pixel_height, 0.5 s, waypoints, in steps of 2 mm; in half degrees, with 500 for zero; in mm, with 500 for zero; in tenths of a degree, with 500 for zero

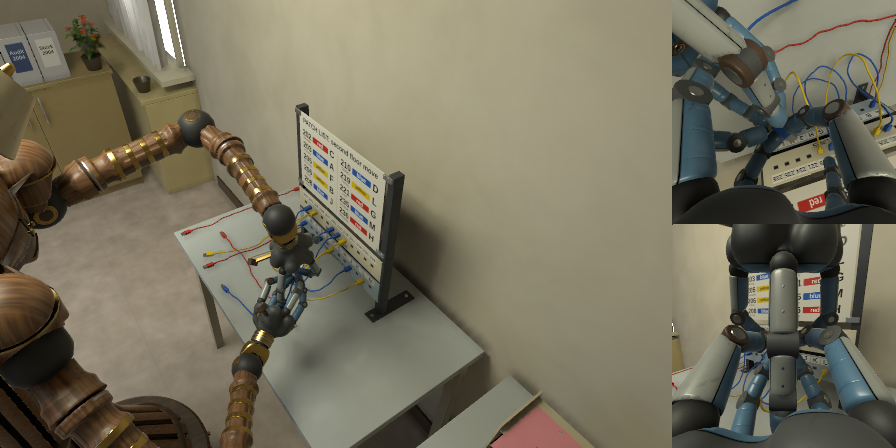R -108 1023 931, 40 -31 86, 73 67 -10, 24, tips 0 -22 177, 22 0 176, 0 21 177, -22 0 177. L -94 1020 961, 13 95 28, -90 0 43, 9, tips 0 14 161, 116 0 177, 0 -15 161, -116 1 177. Base. Camera 2049, 1 65 76, 100 -2 0

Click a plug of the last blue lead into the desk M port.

R294278514500500500490t500506501i496500502m500495502r505500502 L298271514500500500491t500493494i500500500m500512491r500500500 B500500500
